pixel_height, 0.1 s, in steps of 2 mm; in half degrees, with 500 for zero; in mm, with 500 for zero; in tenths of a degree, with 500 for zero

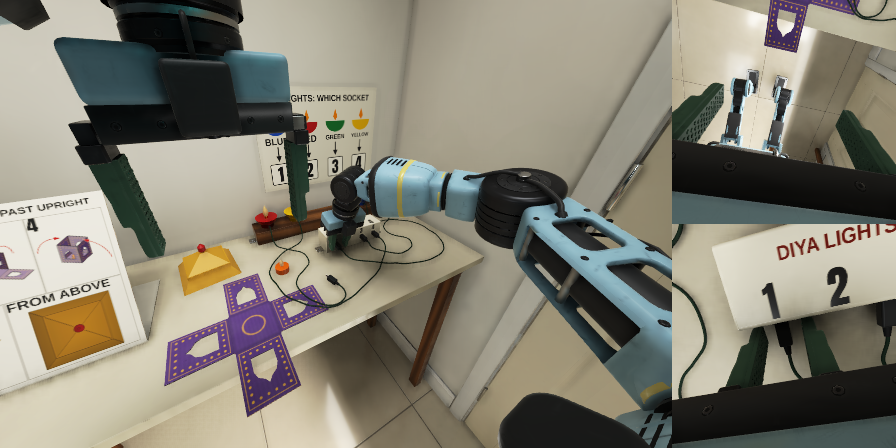R 7 385 544, -12 97 22, 88 0 47, 34. L -91 98 175, 0 100 0, 88 0 48, 110. Base. Camera 1202, 0 50 86, 100 0 0

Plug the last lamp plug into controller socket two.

R338242411500500500500 L233219552 B500500500
